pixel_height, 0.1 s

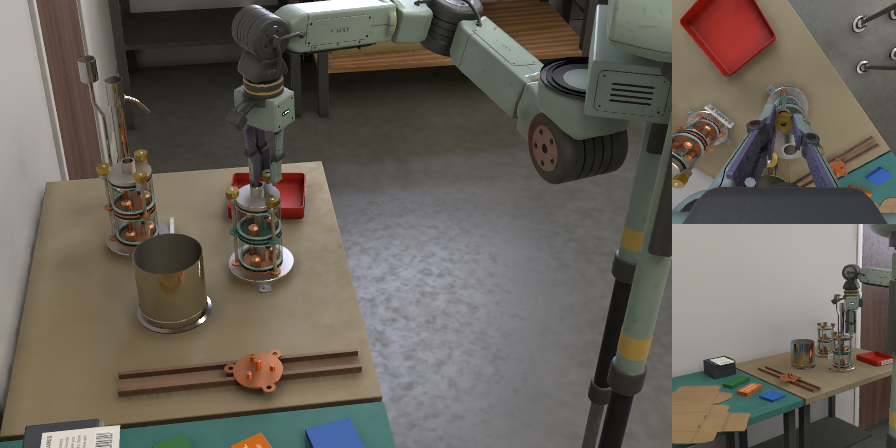R -115 851 1394, 0 100 0, 82 0 -57, 20. Base. Camera 1026, 0 57 82, 100 0 0

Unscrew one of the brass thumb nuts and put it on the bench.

R267168177500465500496 B500500500
